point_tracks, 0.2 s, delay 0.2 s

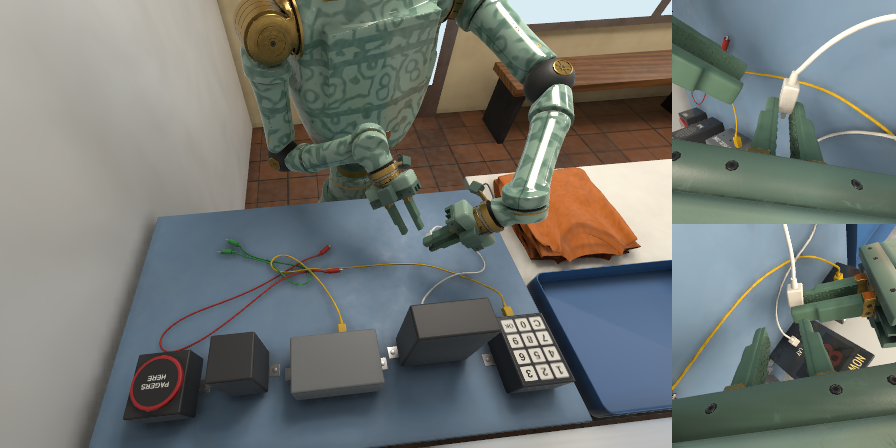R 173 6 726, 48 86 19, 73 -27 -63, 31. L 220 45 726, -66 42 62, 73 57 39, 13. Base. Camera 709, -2 -59 -80
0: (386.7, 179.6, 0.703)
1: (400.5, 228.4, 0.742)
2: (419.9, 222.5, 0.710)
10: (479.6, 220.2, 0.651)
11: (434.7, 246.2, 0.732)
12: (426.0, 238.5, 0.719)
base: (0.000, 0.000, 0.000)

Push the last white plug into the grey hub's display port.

0: (394.1, 173.5, 0.728)
1: (409.6, 221.8, 0.755)
2: (427.3, 215.4, 0.718)
10: (479.2, 220.1, 0.651)
11: (432.7, 244.8, 0.729)
12: (427.4, 240.1, 0.722)
